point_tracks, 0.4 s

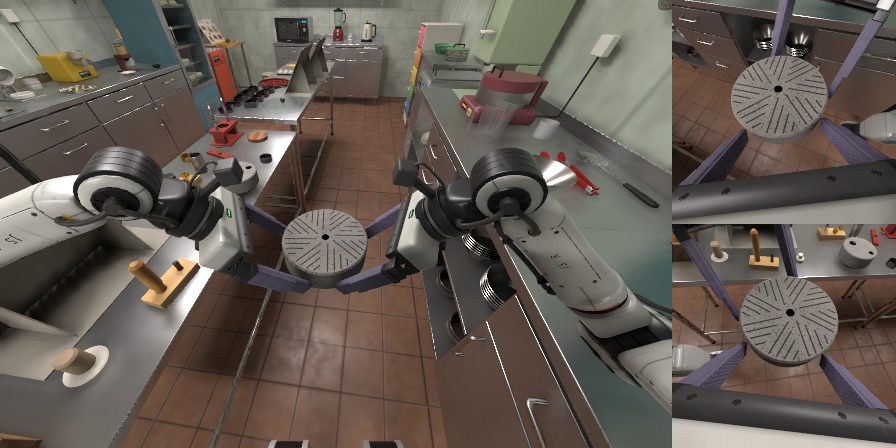R 41 64 431, -55 41 73, 38 -65 66, 128. L -84 61 428, 55 40 73, 38 66 -65, 128. Base. Head 0 45. Camera 547, 0 -71 -71
0: (404.7, 232.2, 0.344)
1: (342.6, 288.5, 0.382)
2: (367.3, 230.2, 0.479)
10: (236.4, 231.5, 0.340)
11: (302.4, 287.6, 0.380)
12: (282.3, 228.9, 0.476)
base: (0.000, 0.000, 0.000)
head: (0.001, 0.781)

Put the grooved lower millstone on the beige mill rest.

0: (400.3, 230.9, 0.338)
1: (336.0, 287.2, 0.373)
2: (359.2, 228.1, 0.470)
10: (241.3, 230.8, 0.335)
11: (308.9, 286.8, 0.372)
12: (290.1, 227.2, 0.467)
base: (-0.037, 0.000, 0.001)
